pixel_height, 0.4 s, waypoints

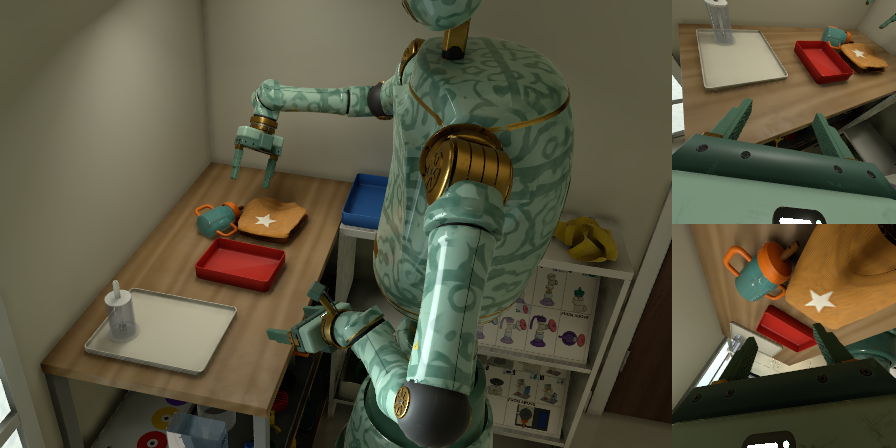R -174 764 1405, -19 82 -55, 84 42 35, 78. L -44 818 936, -64 47 61, 69 0 73, 85. Base. Camera 909, 3 53 85, 100 -5 0

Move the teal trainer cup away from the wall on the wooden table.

R244185103481581462500 L291322090 B500500500
